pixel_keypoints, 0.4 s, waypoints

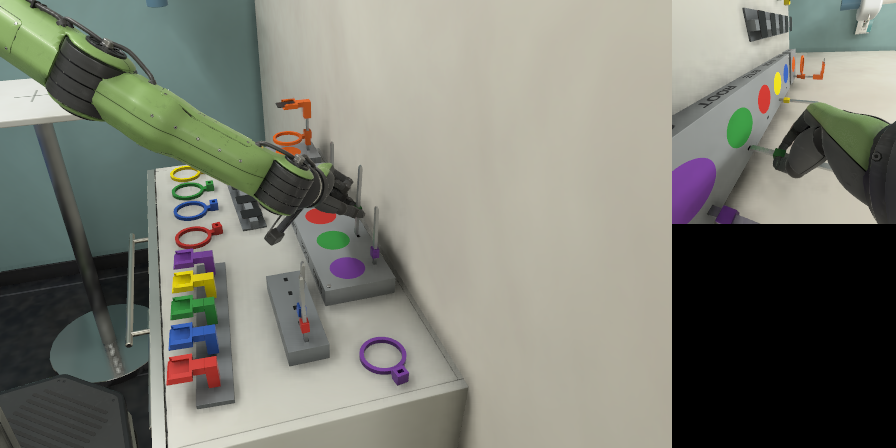R 35 -28 979, 77 36 53, -31 -52 79, 2, tips 16 34 124, 17 59 125, 7 45 63, -10 43 55. Base. Camera 602, 0 -84 -54

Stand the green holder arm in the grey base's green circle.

R464437505521480505518473501t501509497i501491497r500500500 B500500500
